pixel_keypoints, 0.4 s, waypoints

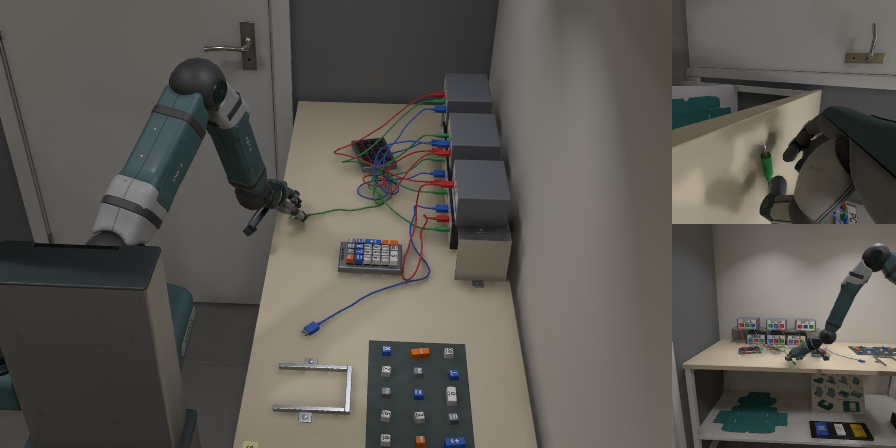R -76 -31 1983, 69 43 59, -30 -57 77, 11, tips 17 28 106, 17 65 108, 6 43 74. Base. Camera 1184, 0 -80 -60

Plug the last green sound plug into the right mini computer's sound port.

R430455505469496504464482507t500500500i500500500m500500501 B500500500
